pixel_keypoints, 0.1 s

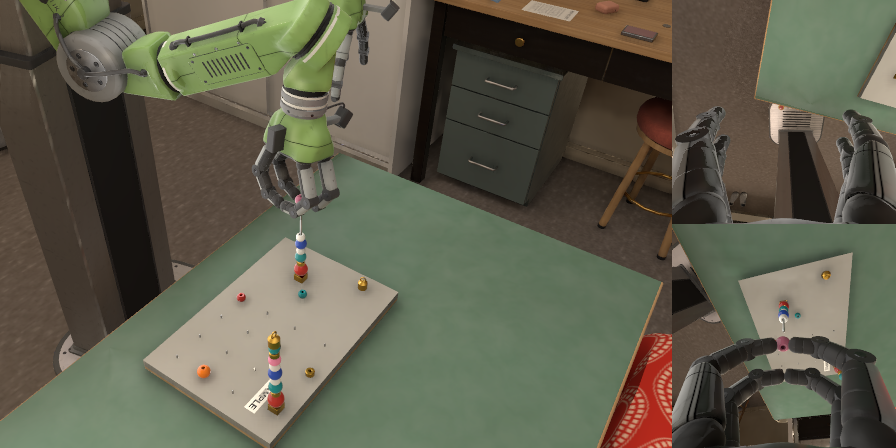R -63 -23 902, -14 83 55, 71 47 -52, 10, tips 18 -14 131, 18 12 131, -18 7 128, -18 -7 128. L 8 -263 1112, -4 77 64, -34 59 -73, 126, tips 18 74 147, 18 -74 147, -18 -74 147, -18 74 147. Base. Camera 726, 4 -77 -63

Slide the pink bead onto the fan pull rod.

R464371508451479505460488511t500504498i500494497m500499500r500501500 L507172500489301500517249500 B500500500
